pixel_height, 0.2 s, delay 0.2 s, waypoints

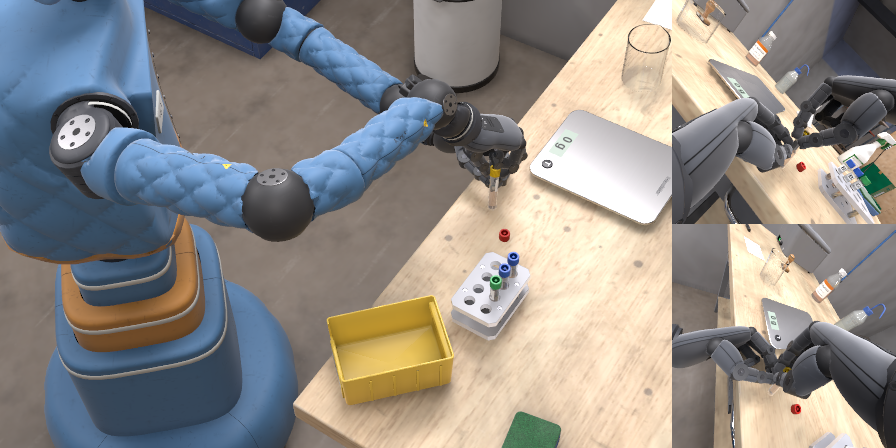R 151 1336 1160, 2 100 -1, 96 -1 29, 2, tips 17 36 122, 24 49 122, 6 59 125, -14 43 57. L 150 1371 1164, 19 10 -98, -98 0 -19, 0, tips 17 -42 120, 24 -54 123, 6 -51 122, -13 -42 59. Camera 1409, -6 78 62, 100 7 0

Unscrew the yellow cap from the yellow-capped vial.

R491173071500501501498t500526488i500498499m500477487r500500500 L491178039501501500532t500520503i501483501m500480502r500502508
